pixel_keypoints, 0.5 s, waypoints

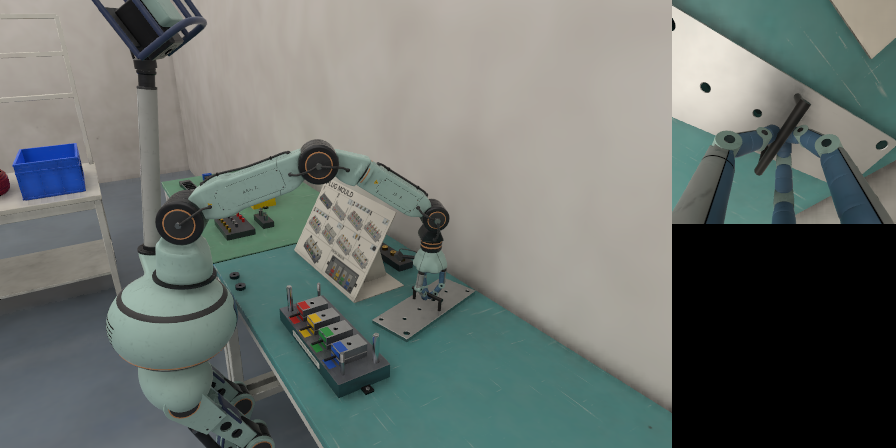R 270 206 1342, 2 92 39, 73 -28 63, 0, tips 0 -13 145, 6 2 145, -4 2 146. Base. Camera 765, -2 -92 -39

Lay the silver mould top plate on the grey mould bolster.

R593537490585597483595588497t500524484i470483472m531482470 B499500500
